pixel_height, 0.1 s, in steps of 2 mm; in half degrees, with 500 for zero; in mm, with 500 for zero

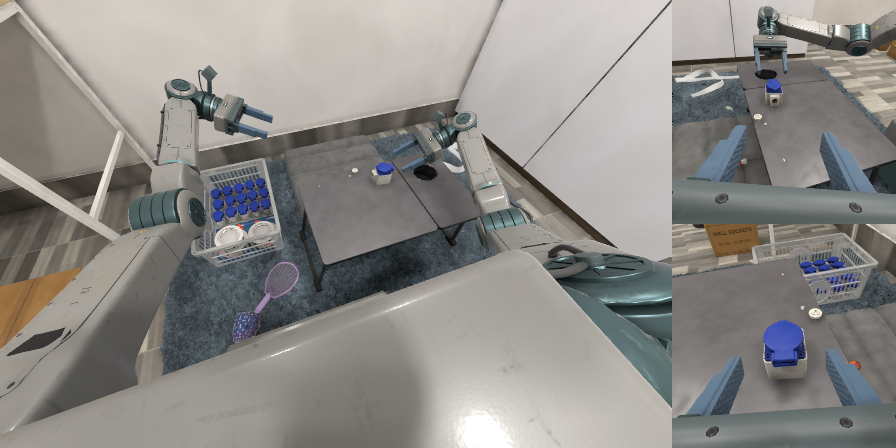R 222 518 617, -85 50 -14, -17 -1 99, 76. L -203 372 591, 93 36 -3, -3 0 -100, 68. Camera 889, 0 83 56, 100 1 0

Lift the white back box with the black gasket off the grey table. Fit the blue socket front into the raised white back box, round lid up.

R403156192500500500500 L265125259
